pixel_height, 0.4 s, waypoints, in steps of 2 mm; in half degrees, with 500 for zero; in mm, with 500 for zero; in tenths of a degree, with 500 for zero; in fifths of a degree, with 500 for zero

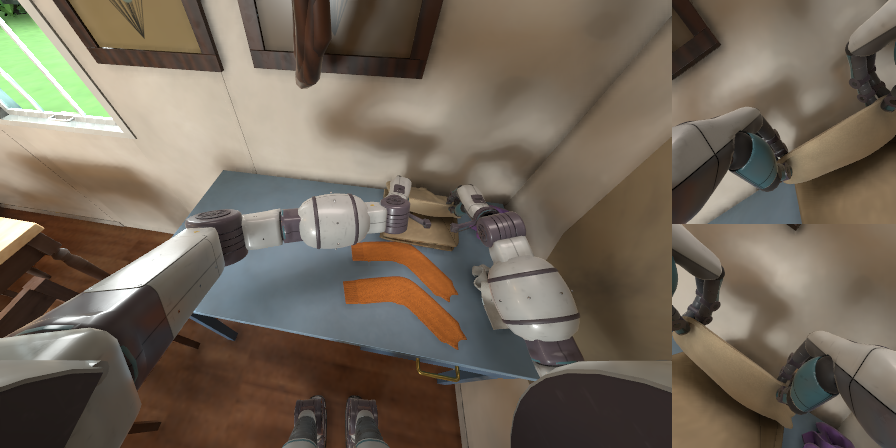R 427 607 556, 5 88 48, 9 -48 87, 0, tips 22 51 152, 30 71 155, 6 68 153. L 229 606 594, 12 87 47, -21 49 -85, 1, tips 23 -50 152, 29 -71 155, 6 -71 155. Base. Head 0 52. Camera 1541, 0 79 61, 100 0 0

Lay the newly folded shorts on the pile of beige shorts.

R448224443510500499500t502523490i499480492m501495497 L393216444510500498499t502476490i500519493m501508496 B500500500 E501500
